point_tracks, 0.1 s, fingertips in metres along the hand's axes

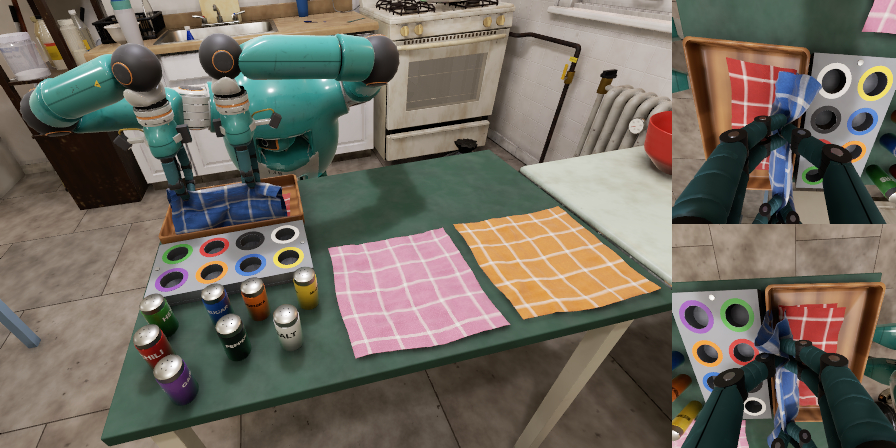R -307 -67 703, 6 79 61, -22 -59 78, 0, tips 0 -7 147, 12 2 146, -12 5 148. L -178 -92 721, 6 80 60, 21 58 -79, 0, tips 0 5 146, 12 -5 148, -12 -4 147. Base. Camera 480, -6 -79 -61
0: (161.9, 134.1, 0.630)
1: (182.8, 192.6, 0.696)
2: (184.1, 187.6, 0.711)
3 thumb: (0.000, -0.007, 0.147)
4 index: (0.012, 0.002, 0.146)
5 middle: (-0.012, 0.005, 0.148)
10: (236.4, 122.7, 0.649)
11: (249.7, 181.0, 0.714)
12: (249.5, 176.4, 0.729)
13 thumb: (0.000, 0.005, 0.146)
14 index: (0.012, -0.005, 0.148)
15 middle: (-0.012, -0.004, 0.147)
base: (0.000, 0.000, 0.000)

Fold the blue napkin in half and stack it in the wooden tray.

0: (164.1, 136.5, 0.643)
1: (184.4, 194.2, 0.706)
2: (185.6, 189.4, 0.722)
3 thumb: (0.000, 0.026, 0.125)
4 index: (0.012, -0.019, 0.134)
5 middle: (-0.012, -0.023, 0.132)
10: (237.6, 125.5, 0.661)
11: (250.7, 182.9, 0.724)
12: (250.5, 178.4, 0.740)
13 thumb: (0.000, -0.027, 0.124)
14 index: (0.012, 0.023, 0.131)
15 middle: (-0.012, 0.019, 0.133)
